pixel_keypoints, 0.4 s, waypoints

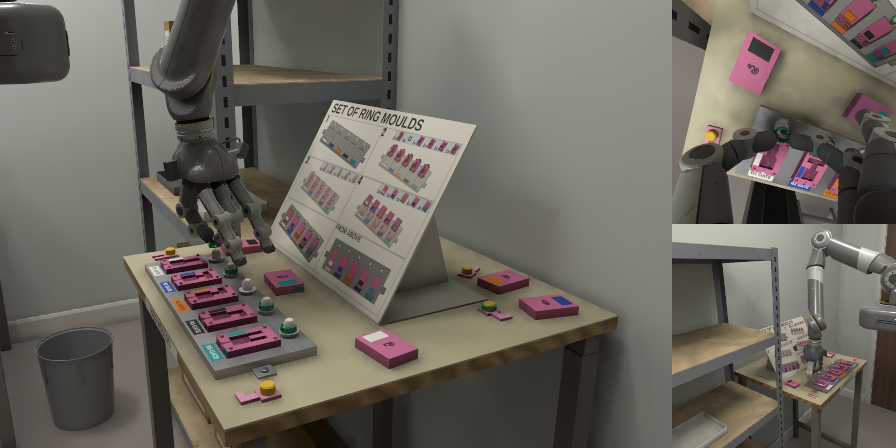R -205 29 1055, 11 95 29, 73 12 -67, 13, tips 0 -21 158, 30 100 173, 0 15 160, -30 100 174. Base. Camera 376, 0 -96 -28

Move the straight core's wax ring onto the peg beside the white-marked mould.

R368432502376533497384536506t500504498i500500500m500494497r500500500 B500500500
